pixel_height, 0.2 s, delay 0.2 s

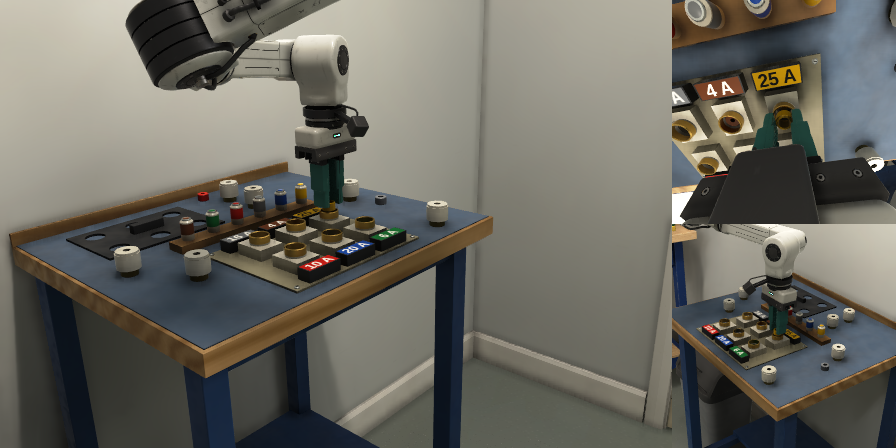R -24 315 1057, 0 100 0, 69 0 73, 21. Base. Camera 373, -1 32 95, 100 3 0

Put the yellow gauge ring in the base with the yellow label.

R327202048500500500515 B500500500
